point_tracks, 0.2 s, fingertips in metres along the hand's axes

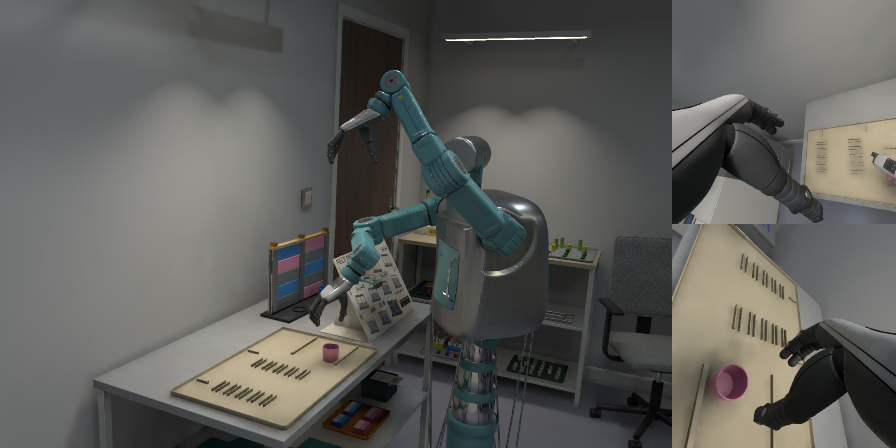R -21 290 1810, -13 92 36, -87 7 -48, 68, tips 15 6 125, 21 89 125, 4 89 125. L 46 -175 1613, -3 98 18, 99 1 15, 96, tips 15 12 123, 21 -106 124, 4 -106 125. Base. Camera 750, 4 -98 -18
0: (333.4, 283.5, 1.766)
1: (340.9, 316.5, 1.831)
2: (315.3, 320.6, 1.789)
3 thumb: (0.015, 0.006, 0.125)
4 index: (0.021, 0.089, 0.125)
5 middle: (0.004, 0.089, 0.125)
10: (353.7, 113.3, 1.591)
11: (373.0, 158.8, 1.621)
12: (330.7, 157.9, 1.605)
13 thumb: (0.015, 0.012, 0.123)
14 index: (0.021, -0.106, 0.124)
15 middle: (0.004, -0.106, 0.125)
base: (0.000, 0.000, 0.000)

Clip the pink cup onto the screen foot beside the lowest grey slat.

0: (336.6, 296.8, 1.761)
1: (344.0, 329.5, 1.826)
2: (318.3, 333.9, 1.784)
10: (353.6, 113.3, 1.591)
11: (372.9, 158.9, 1.622)
12: (330.7, 158.0, 1.605)
